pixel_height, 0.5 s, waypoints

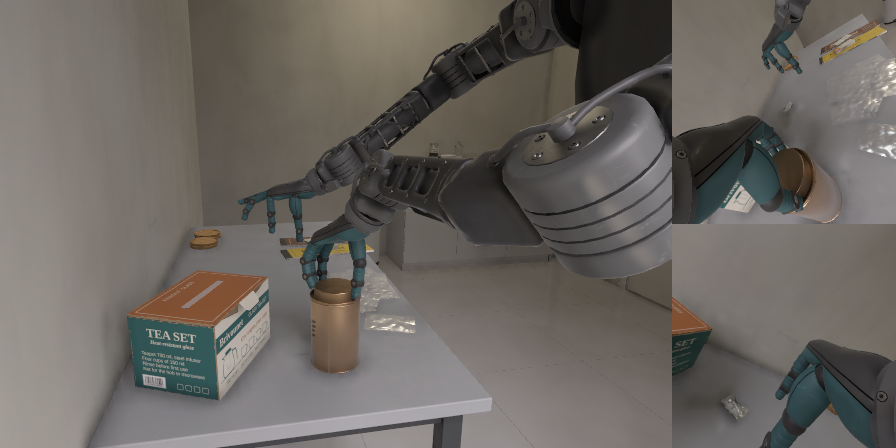R -146 261 1007, -34 94 5, -93 -34 11, 88, tips 16 -21 120, 18 46 124, 4 120 123, -17 145 98. L 3 288 724, -5 100 -2, 74 2 -67, 64, tips 15 -7 124, 21 -85 125, 4 -86 125, -12 -81 122. Base. Camera 431, 0 24 97, 100 0 0

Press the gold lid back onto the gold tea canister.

R272227170500500500501t500500500i500503501m500500500r500501498 L336294124500500500486t504446482i500531494m501518496r500509499 B500500500
